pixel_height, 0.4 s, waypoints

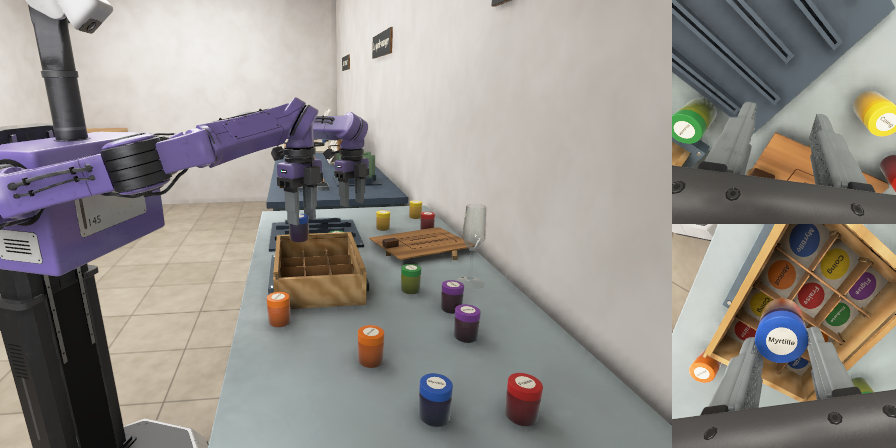R -80 278 941, 0 100 -1, 64 1 77, 43. L 44 327 1264, 0 100 0, 76 -1 65, 51. Base. Camera 434, 0 30 95, 100 1 0

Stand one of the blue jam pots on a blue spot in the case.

R293209149501500500497 L351199107
